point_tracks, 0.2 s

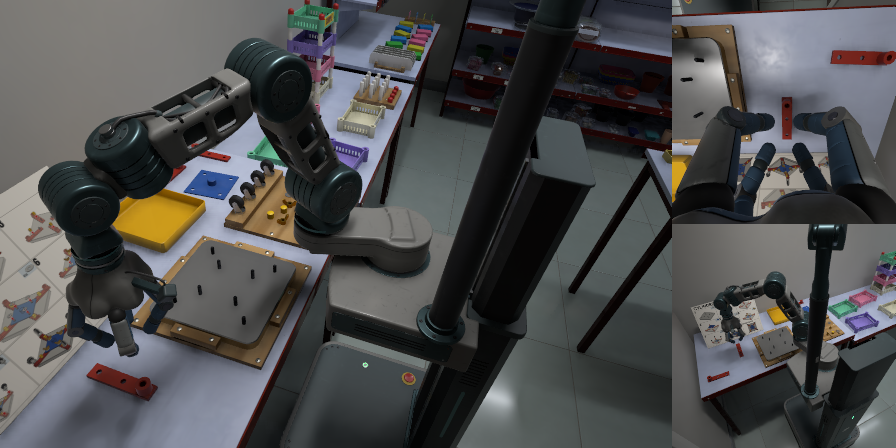R -325 168 693, -8 76 64, -90 23 -38, 41, tips 0 -30 157, 30 0 157, 0 30 158, -30 0 158. Base. Camera 754, 9 -77 -63
0: (108.1, 278.2, 0.615)
1: (147.8, 324.3, 0.704)
2: (105.7, 336.8, 0.681)
3: (0.000, -0.030, 0.157)
4: (0.030, 0.000, 0.157)
5: (0.000, 0.030, 0.158)
6: (-0.030, 0.000, 0.158)
base: (0.000, 0.000, 0.000)

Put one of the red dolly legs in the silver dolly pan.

0: (108.6, 279.1, 0.613)
1: (147.9, 325.9, 0.701)
2: (105.4, 338.9, 0.677)
4: (0.031, 0.000, 0.158)
